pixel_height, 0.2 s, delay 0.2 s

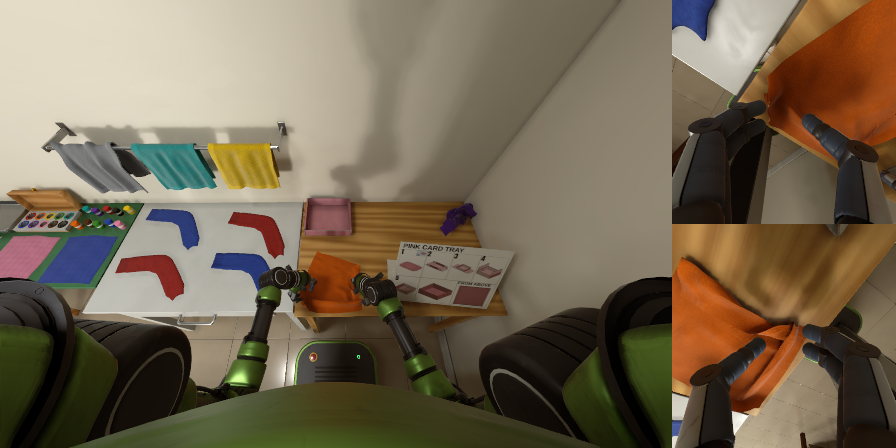R 104 940 256, 0 100 -1, 58 -1 -82, 40, tips 0 -29 146, 12 28 147, -12 28 147. L -130 939 261, 7 99 -9, 82 -1 57, 39, tips 0 29 146, 12 -28 147, -12 -28 147. Base. Head 0 57. Camera 1020, 0 84 54, 100 0 0

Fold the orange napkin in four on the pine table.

R359286088501501500501t500499500i500500500m500499500 L305285094505539502502t500501500i500500500m500500500 B500500500
